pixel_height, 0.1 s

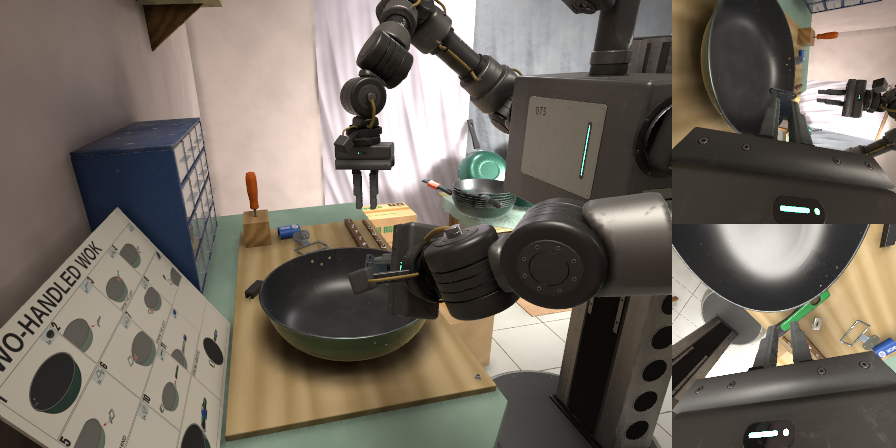R 50 272 807, 1 100 -3, -96 2 29, 18. L 54 282 531, -33 42 85, 14 -86 49, 13. Base. Camera 475, -2 36 93, 100 5 0

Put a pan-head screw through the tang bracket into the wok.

R366208177504505501500 L382269192483521543487 B500500500
